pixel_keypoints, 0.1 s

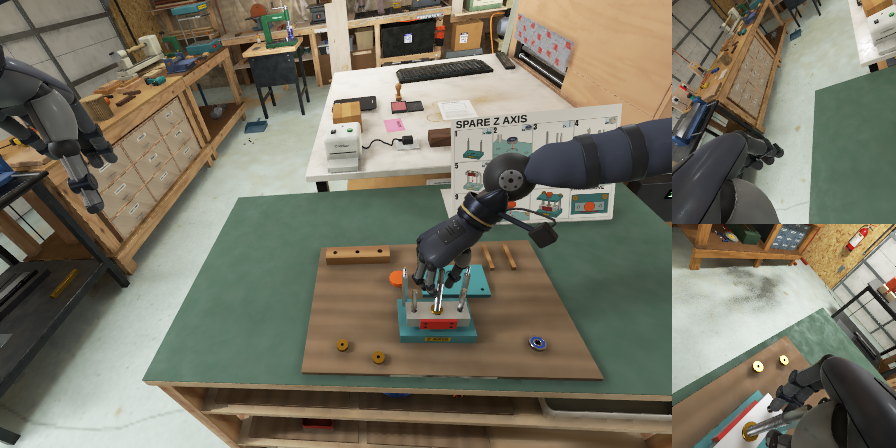R 194 113 577, 14 75 65, -95 28 -11, 16, tips 15 31 124, 24 62 125, 6 62 125, -10 40 64, -21 39 58. L -264 -54 348, 13 75 64, 44 54 -72, 96, tips 15 12 123, 21 -106 124, 4 -106 125, -13 -107 122, -28 -104 102. Base. Camera 646, -13 -75 -64

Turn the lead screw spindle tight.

R609519499608582506597596492t500500500i500500500m500500500r500500501l500499501 L178250501 B500500500
